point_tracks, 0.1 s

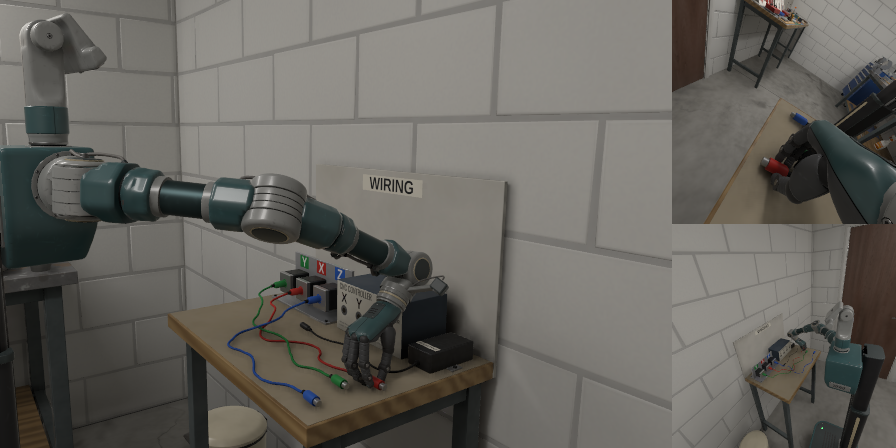R 70 283 1008, 1 100 1, -81 2 -58, 14, tips 15 32 124, 21 61 126, 4 60 126, -12 62 121, -28 61 109. Base. Camera 459, 1 -99 -16
0: (372.1, 311.6, 1.007)
1: (380.0, 375.1, 1.018)
2: (365.7, 378.4, 0.998)
3: (0.015, 0.032, 0.124)
4: (0.021, 0.061, 0.126)
5: (0.004, 0.060, 0.126)
6: (-0.012, 0.062, 0.121)
7: (-0.028, 0.061, 0.109)
base: (0.000, 0.000, 0.000)

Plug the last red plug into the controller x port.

0: (371.9, 312.5, 1.007)
1: (376.8, 376.8, 1.013)
2: (368.4, 378.7, 1.001)
3: (0.016, 0.042, 0.121)
4: (0.021, 0.054, 0.123)
5: (0.004, 0.058, 0.124)
6: (-0.012, 0.055, 0.121)
7: (-0.028, 0.058, 0.109)
